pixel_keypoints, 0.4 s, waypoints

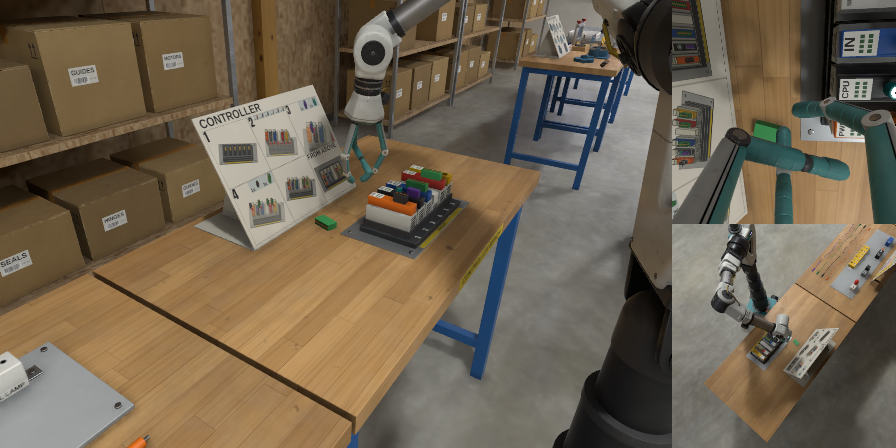R 47 -112 1099, -9 82 56, 41 55 -73, 43, tips 0 53 154, 14 8 199, -14 7 199. Base. Camera 1398, 2 -88 -48

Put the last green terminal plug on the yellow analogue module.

R499389499483447498502468504t500500500i501500500m500500500 B500500500
